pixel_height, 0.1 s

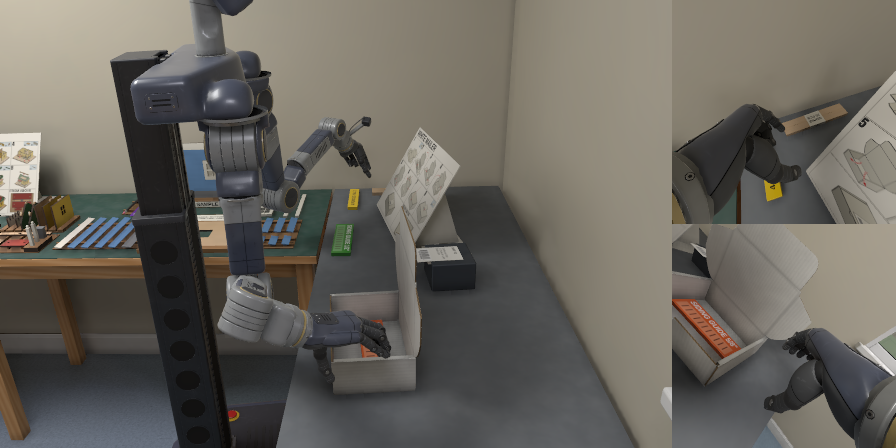R 0 612 816, 31 94 14, 86 -34 37, 83, tips 15 -2 124, 21 96 125, 4 96 125, -12 96 122, -27 93 108. L 78 624 1874, 45 89 -1, -5 1 -100, 41, tips 15 -8 125, 15 -85 125, 6 -44 75, -10 -40 66, -22 -39 60. Base. Camera 749, -2 40 92, 100 5 0

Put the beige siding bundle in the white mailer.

R353359136500500500501t500500500i500500500m500500500r500500500l499503498 L375169106500500487499t500500500i500500500m500500500r500500500l500500500 B500500500
